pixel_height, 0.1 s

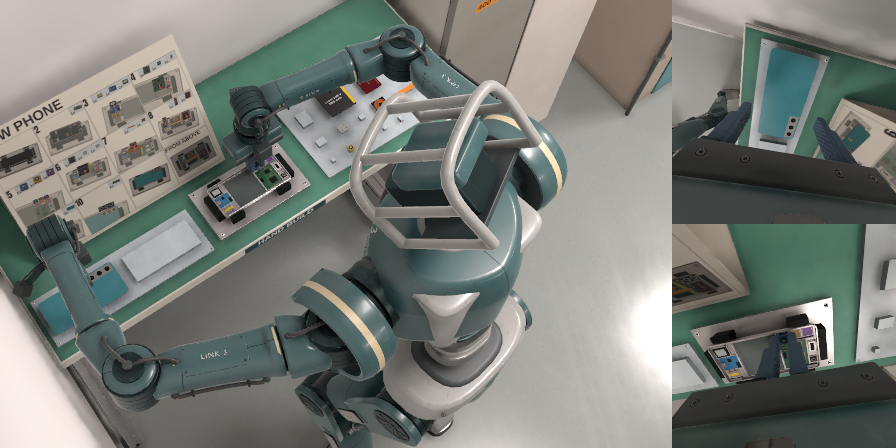R -103 1681 963, 1 100 1, 80 -1 59, 12. L -423 1648 678, 0 100 0, -59 0 80, 88. Base. Camera 1725, 3 90 44, 100 -4 0

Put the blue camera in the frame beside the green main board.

R254162041500499500497
